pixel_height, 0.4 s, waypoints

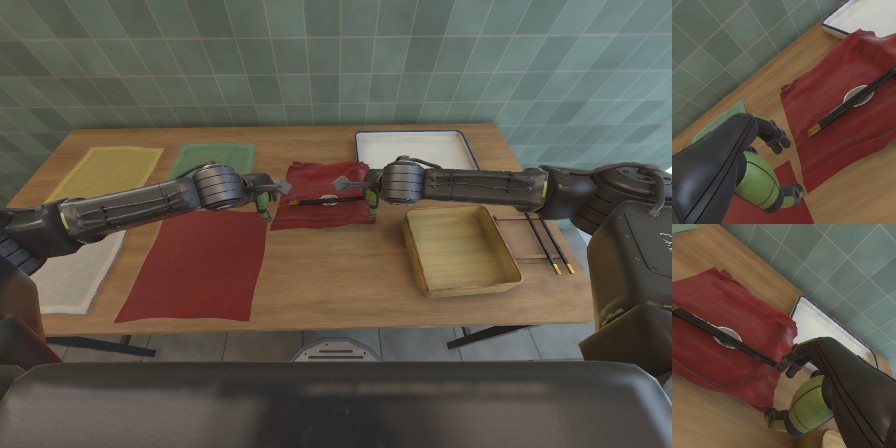R 87 504 387, -4 100 1, -1 -1 100, 48, tips 15 15 124, 24 78 125, 6 78 125, -10 40 66, -21 39 60. L -170 506 375, 6 100 0, 1 0 -100, 48, tips 15 -15 124, 24 -78 125, 6 -78 125, -10 -40 66, -22 -40 60. Base. Head 0 57. Camera 585, 0 84 54, 100 0 0

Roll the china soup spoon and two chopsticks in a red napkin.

R368204068500500498490t501508499i499496500m500496499r500500497l500500498 L271209064500500500491t500493499i500504499m500503499r500500498l501500498 B500500500
